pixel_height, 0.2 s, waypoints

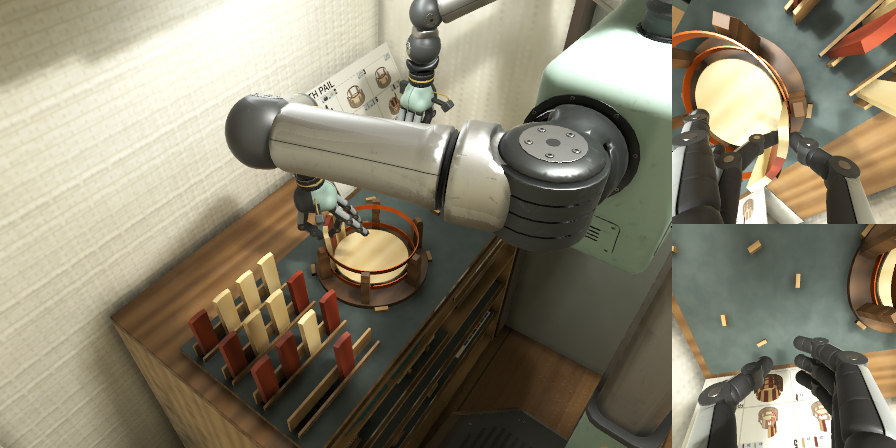R 167 752 1120, 0 100 0, -69 0 -72, 24, tips 0 -22 145, 23 20 146, 0 20 146, -23 20 146. L -68 812 837, 13 99 1, -99 13 -8, 7, tips 0 13 144, 23 -87 141, 0 -11 146, -23 -77 145. Base. Camera 951, -4 68 73, 100 5 0

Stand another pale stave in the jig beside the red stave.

R417133199500500500501t500500500i500500500m500500500r500500500 L324232136500500500504t500503500i500500500m500498499r500500500
